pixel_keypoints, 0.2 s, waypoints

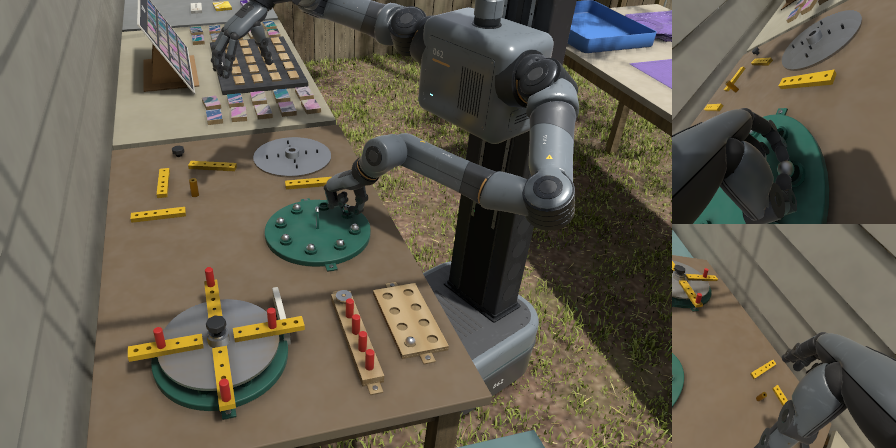R -206 -365 1420, 0 81 58, -81 34 -47, 96, tips 17 -13 122, 29 106 123, 6 107 125, -18 107 121. L 22 -31 1486, 1 81 58, 87 27 -40, 5, tips 16 -30 107, 25 -59 109, 6 -45 63, -14 -42 56. Base. Camera 871, 0 -81 -58

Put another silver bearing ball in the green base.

R405184499 L508420504512485505505482503t502493497i499508495m500501501r500501500 B500500500
